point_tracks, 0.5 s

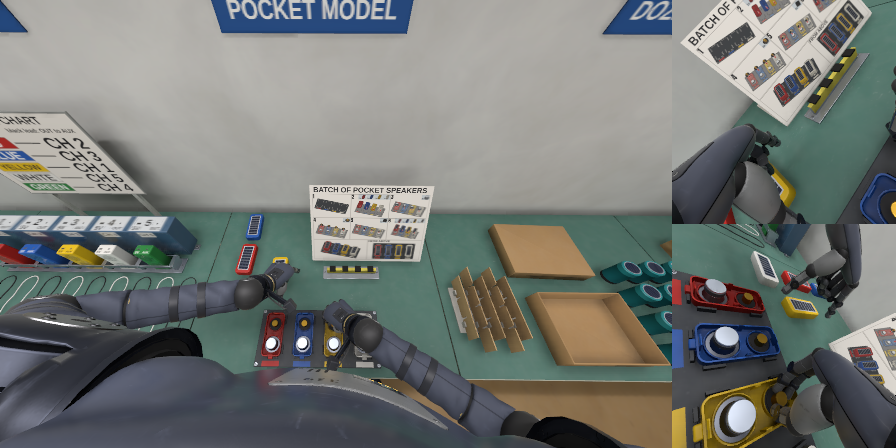R -6 321 720, 0 58 81, -70 -58 42, 11, tips 15 34 124, 24 60 126, 6 60 126, -10 43 55, -22 42 51. L -154 203 740, 0 58 82, -40 75 -53, 72, tips 15 12 123, 15 -105 124, 7 -44 74, -10 -40 66, -21 -39 59. Base. Camera 802, 0 -58 -81
0: (332.8, 313.4, 0.622)
1: (336.6, 326.6, 0.713)
2: (329.8, 319.1, 0.726)
3: (0.015, 0.034, 0.124)
4: (0.024, 0.060, 0.126)
5: (0.006, 0.060, 0.126)
6: (-0.010, 0.043, 0.055)
7: (-0.022, 0.042, 0.051)
10: (281.3, 269.6, 0.642)
11: (281.2, 297.3, 0.716)
12: (295.3, 272.5, 0.764)
13: (0.015, 0.012, 0.123)
14: (0.015, -0.105, 0.124)
15: (0.007, -0.044, 0.074)
16: (-0.010, -0.040, 0.066)
17: (-0.021, -0.039, 0.059)
base: (0.000, 0.000, 0.000)

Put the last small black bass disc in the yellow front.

0: (332.7, 313.3, 0.621)
1: (337.1, 327.6, 0.710)
2: (329.3, 318.1, 0.727)
3: (0.014, 0.030, 0.125)
4: (0.024, 0.063, 0.126)
5: (0.006, 0.064, 0.126)
6: (-0.010, 0.044, 0.055)
7: (-0.022, 0.041, 0.052)
10: (283.1, 268.9, 0.643)
11: (285.9, 291.5, 0.726)
12: (294.0, 276.5, 0.756)
13: (0.016, -0.016, 0.107)
14: (0.015, -0.084, 0.117)
15: (0.007, -0.043, 0.074)
